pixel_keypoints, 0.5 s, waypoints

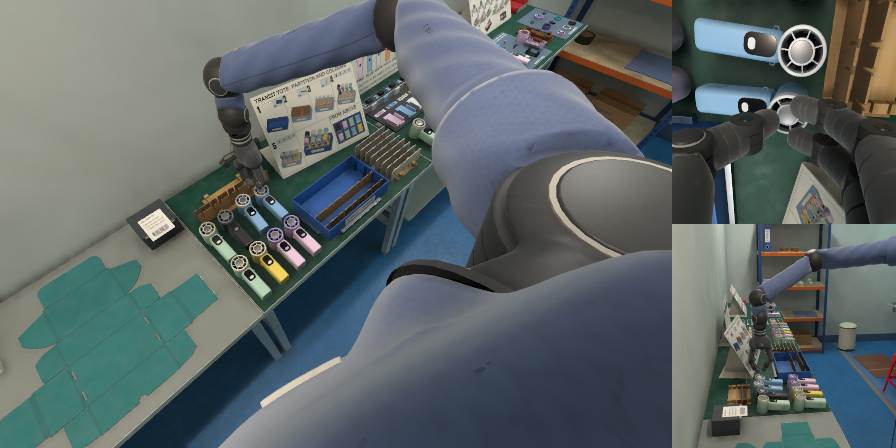R -263 -137 1044, 1 55 83, -71 -58 40, 7, tips 0 -15 176, 15 14 178, -15 14 178. Base. Camera 1720, 0 -55 -83

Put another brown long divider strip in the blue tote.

R370398519385440518382436515i500500500m500500500 B500500500
